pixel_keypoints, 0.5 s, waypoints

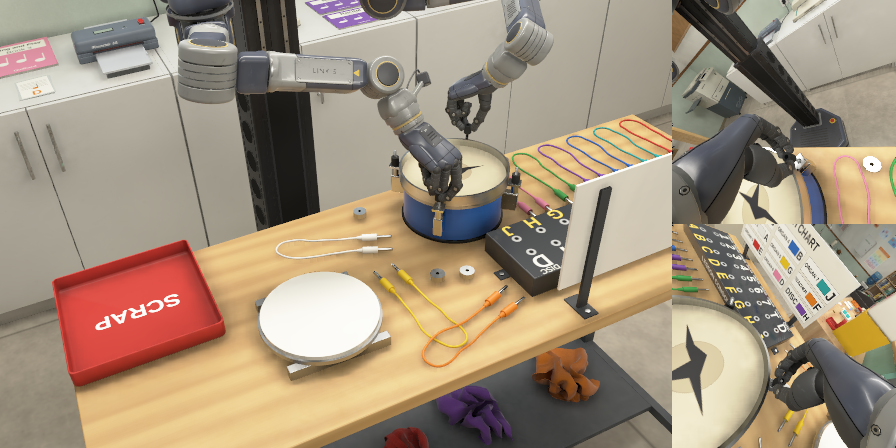R 190 -61 1278, 6 80 60, 81 32 -50, 8, tips 15 35 124, 23 58 125, 7 58 125, -10 40 63, -21 39 57. L 277 -209 1448, 5 80 60, 82 31 -49, 8, tips 15 -35 124, 24 -58 126, 7 -58 125, -10 -40 62, -21 -39 56. Base. Camera 866, -6 -80 -60

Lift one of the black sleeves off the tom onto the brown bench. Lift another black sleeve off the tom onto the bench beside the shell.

R599352484593436483603441487t500507498i499496499m500496499r500501494l500501496 L651234481653316487642317477t500494498i499505498m500504498r500500496l500499496
